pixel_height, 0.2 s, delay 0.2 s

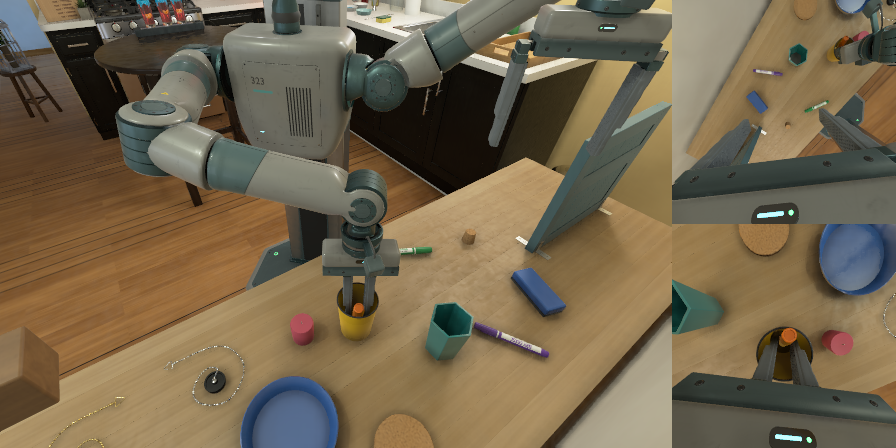R 40 561 358, 0 99 -14, -100 0 0, 23. L 310 237 443, 0 100 0, -98 0 20, 128. Camera 622, 0 67 74, 100 0 0

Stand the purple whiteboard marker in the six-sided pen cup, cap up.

R357296103500500500500 L543140385500500500500
